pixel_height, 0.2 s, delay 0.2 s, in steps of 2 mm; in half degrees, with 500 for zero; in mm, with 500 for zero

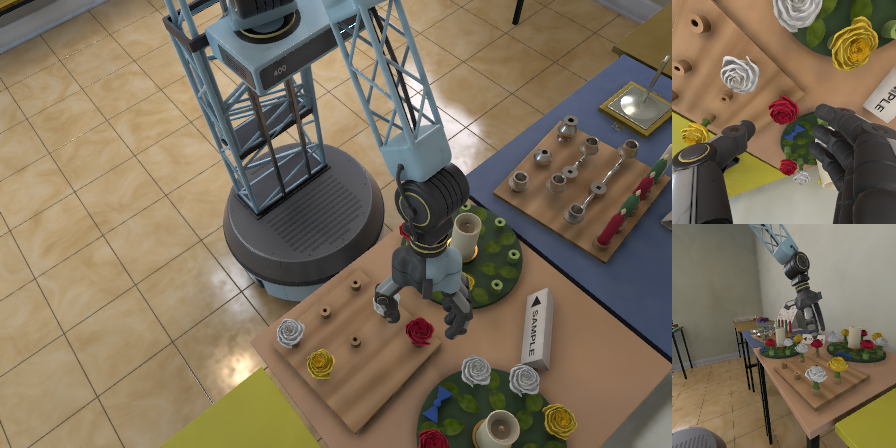R 81 885 356, -2 96 -27, 100 0 -8, 78, tips 0 -51 176, 30 49 178, 0 50 178, -30 50 178. Camera 1825, -7 84 53, 100 9 0

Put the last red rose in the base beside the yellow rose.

R420317465499500500501t500500500i500500500m500500500r500500500
